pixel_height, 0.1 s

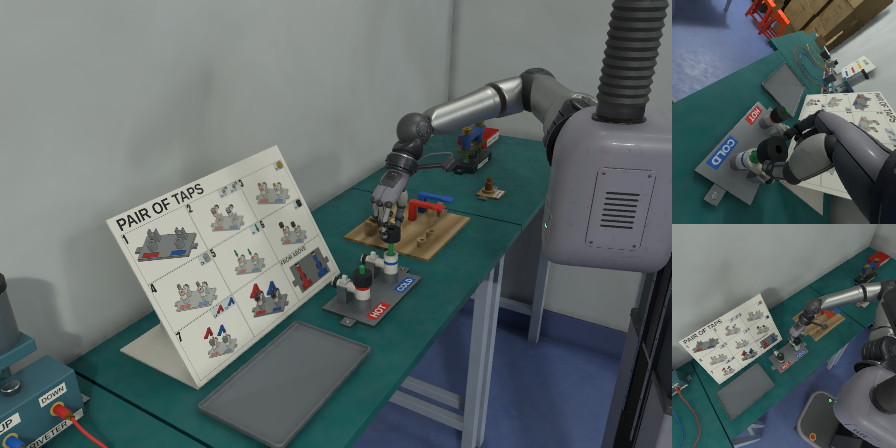R 96 513 1036, 0 100 0, -62 0 -78, 19, tips 13 17 104, 12 61 106, 6 38 52, -8 35 47. Base. Camera 639, -1 43 90, 100 3 0

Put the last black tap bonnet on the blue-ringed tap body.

R390230121499500501485t501508498i501492498m500500500r500500500 B500500500
